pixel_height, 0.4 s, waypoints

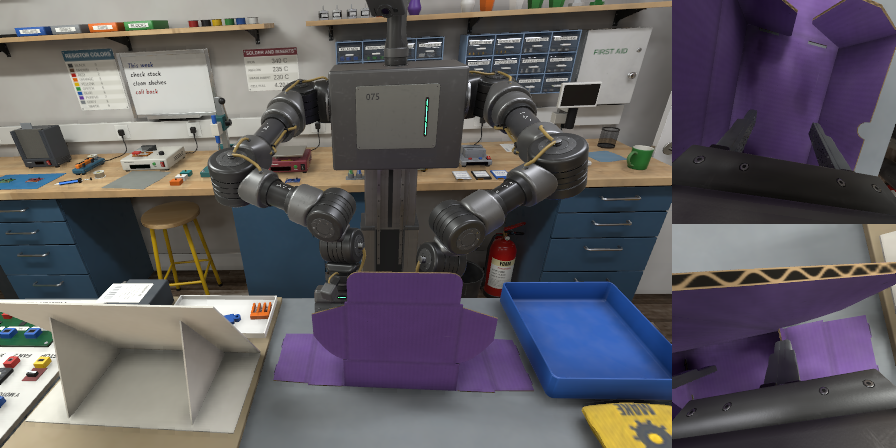R -13 590 575, -3 91 -40, -100 0 8, 0. L 126 619 616, -28 96 0, 8 3 100, 74. Base. Camera 673, -2 47 88, 100 5 0

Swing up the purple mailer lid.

R342347074501500500500 L430307118489499482500 B500500500
